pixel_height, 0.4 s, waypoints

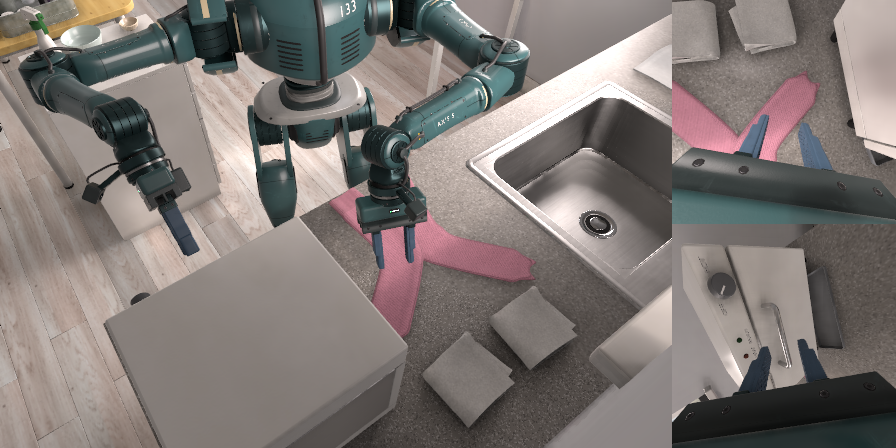R -238 627 444, 42 68 -61, -39 74 55, 38. L 92 740 495, 11 91 -39, -98 3 -21, 42. Base. Camera 848, -1 79 61, 100 2 0

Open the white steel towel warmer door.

R206278184500500499500 L394257107 B500500500
